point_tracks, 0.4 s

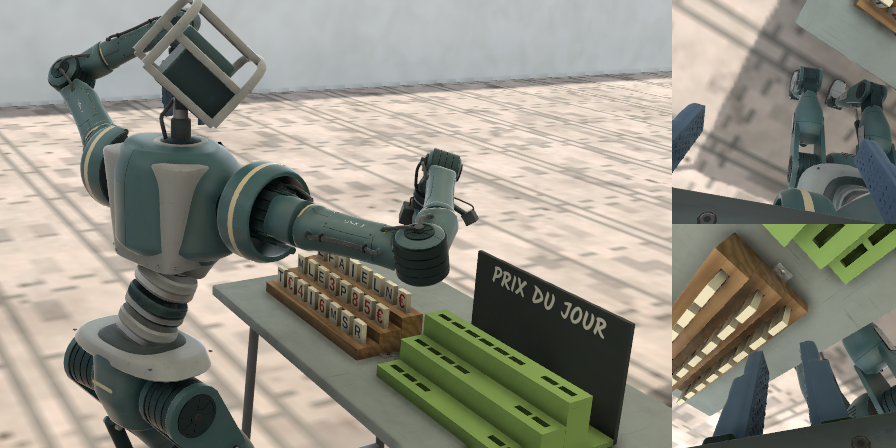R 144 67 1803, -27 83 49, -5 49 -87, 25. L -345 -249 2074, -4 95 31, 75 24 -62, 110. Base. Camera 846, 4 -95 -31
0: (426.4, 206.0, 1.745)
1: (407.1, 251.0, 1.823)
2: (407.6, 262.8, 1.784)
10: (183.5, 61.4, 2.036)
11: (202.8, 118.9, 2.034)
12: (166.0, 109.6, 2.114)
base: (0.000, 0.000, 0.000)

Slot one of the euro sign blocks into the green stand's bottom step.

0: (418.6, 209.2, 1.813)
1: (403.8, 255.2, 1.886)
2: (396.4, 263.0, 1.848)
10: (183.4, 61.6, 2.037)
11: (202.8, 119.0, 2.034)
12: (165.9, 109.8, 2.114)
